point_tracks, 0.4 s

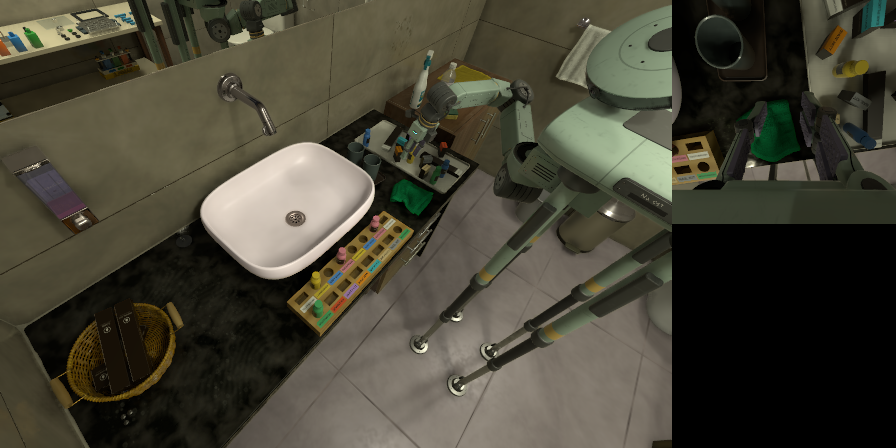R 273 -268 1147, -20 48 86, 78 -46 44, 44. Base. Camera 864, 7 -62 -78
0: (422.3, 127.3, 1.044)
1: (402.3, 154.3, 1.133)
2: (413.7, 148.2, 1.161)
base: (0.000, 0.000, 0.000)

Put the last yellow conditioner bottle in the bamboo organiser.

0: (429.0, 115.8, 1.107)
1: (409.5, 142.1, 1.196)
2: (420.3, 136.6, 1.223)
